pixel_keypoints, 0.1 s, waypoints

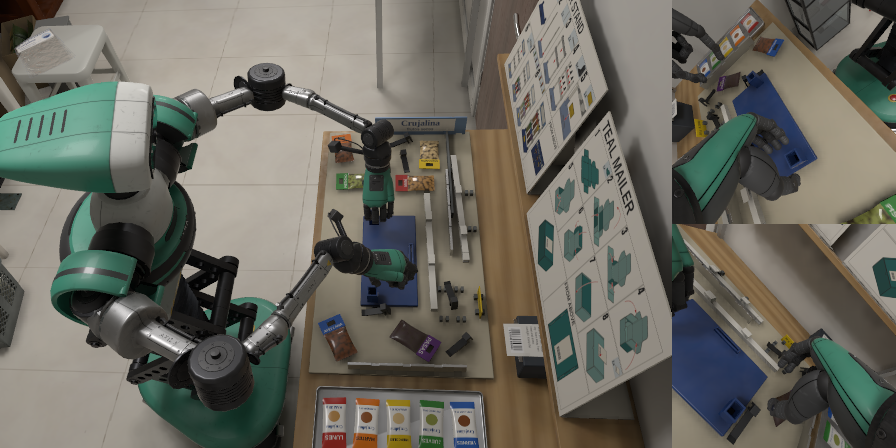R 124 124 1294, 15 56 81, 97 -25 -1, 46, tips 15 16 124, 24 77 125, 7 78 126, -10 40 66, -21 39 59. L 93 -48 1476, 8 31 95, 4 -95 31, 45, tips 15 -17 124, 21 -77 125, 4 -77 126, -12 -78 122, -28 -80 109. Base. Camera 2079, -7 -57 -82

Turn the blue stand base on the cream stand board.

R549541500539586500564578500t500500500i500500500m500500500r500500500l500500500 L534444500535450501534489499t500500500i500499500m500500499r500500500l500501500 B500500500
